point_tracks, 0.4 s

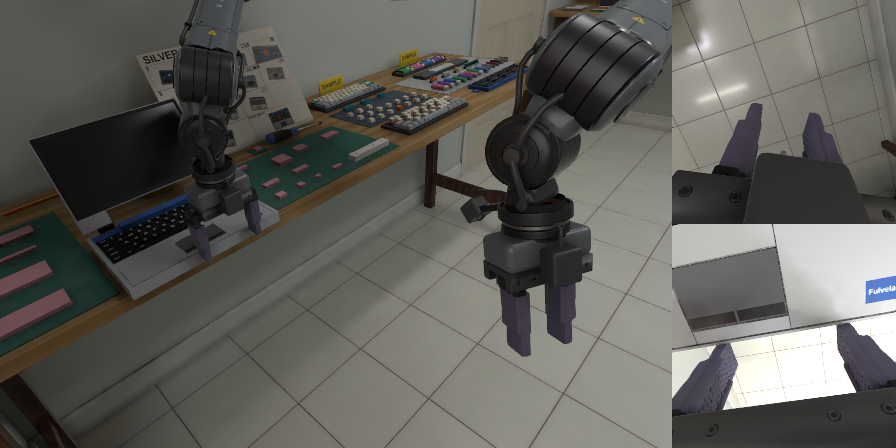R -189 27 751, 4 81 59, 71 -44 55, 93. L 225 123 465, 16 95 27, -96 22 -18, 41. Base. Camera 446, -8 -83 -55
0: (215.5, 180.2, 0.681)
1: (201.6, 253.3, 0.720)
2: (255.4, 224.5, 0.782)
10: (534.2, 231.6, 0.432)
11: (513.8, 340.9, 0.459)
12: (561.7, 326.3, 0.470)
base: (0.000, 0.000, 0.000)

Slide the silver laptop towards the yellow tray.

0: (214.1, 180.0, 0.684)
1: (199.4, 252.0, 0.725)
2: (253.0, 223.4, 0.788)
10: (531.3, 231.4, 0.434)
11: (510.9, 340.1, 0.462)
12: (558.6, 325.6, 0.473)
